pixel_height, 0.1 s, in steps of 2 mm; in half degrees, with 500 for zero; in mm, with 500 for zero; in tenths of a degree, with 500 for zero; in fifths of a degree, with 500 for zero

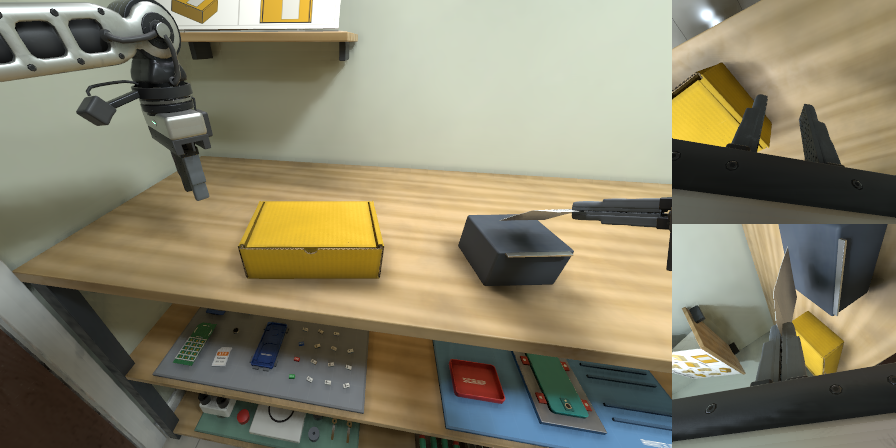R 314 173 287, -43 44 79, 2 88 -47, 0. L -232 197 399, 0 100 0, -70 0 71, 35. Base. Head 0 34. Camera 1138, 0 56 83, 100 0 0

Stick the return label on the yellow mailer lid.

R565206482500500500499 L194187470500500500500 B500500500
